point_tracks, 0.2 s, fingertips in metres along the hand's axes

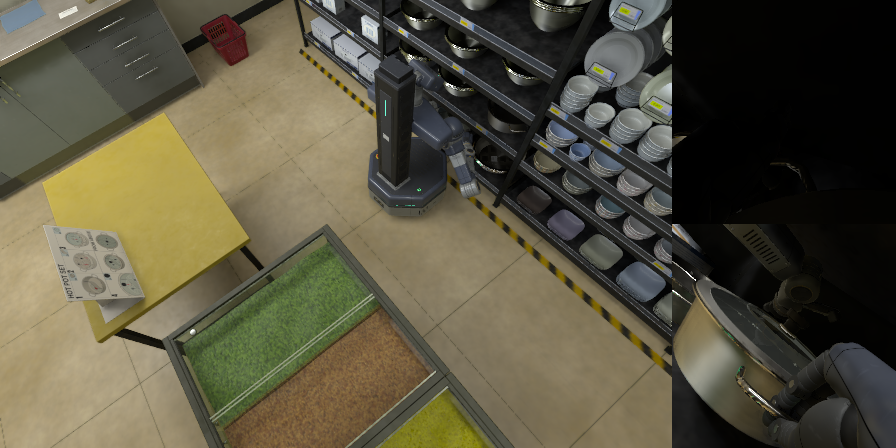R 815 -548 2339, 22 -13 97, -2 -99 -13, 0, tips 15 45 123, 24 48 125, 5 43 121, -10 43 56, -22 42 51. L 882 -892 2549, 39 24 89, -2 97 -26, 0, tips 58 -99 78, 22 -54 89, 5 -55 84, -12 -51 83, -29 -52 77. Base. Camera 2163, -13 -46 -88
0: (463.0, 136.7, 2.223)
1: (460.6, 140.1, 2.340)
2: (460.7, 137.0, 2.338)
3 thumb: (0.015, 0.045, 0.123)
4 index: (0.024, 0.048, 0.125)
5 middle: (0.005, 0.043, 0.121)
6 ring: (-0.010, 0.043, 0.056)
7 little: (-0.022, 0.042, 0.051)
10: (458.3, 87.1, 2.442)
11: (459.9, 98.1, 2.546)
12: (459.7, 95.6, 2.551)
13 thumb: (0.058, -0.099, 0.078)
14 index: (0.022, -0.054, 0.089)
15 middle: (0.005, -0.055, 0.084)
16 ring: (-0.012, -0.051, 0.083)
17 little: (-0.029, -0.052, 0.077)
base: (0.000, 0.000, 0.000)

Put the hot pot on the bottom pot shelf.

0: (463.1, 138.8, 2.236)
1: (460.7, 142.2, 2.354)
2: (460.8, 139.1, 2.351)
3 thumb: (0.018, 0.081, 0.102)
4 index: (0.017, 0.027, 0.113)
5 middle: (0.005, 0.032, 0.114)
7 little: (-0.021, 0.041, 0.051)
10: (458.3, 89.2, 2.455)
11: (459.8, 100.1, 2.559)
12: (459.6, 97.7, 2.565)
14 index: (0.023, -0.055, 0.088)
15 middle: (0.005, -0.054, 0.085)
17 little: (-0.029, -0.051, 0.076)
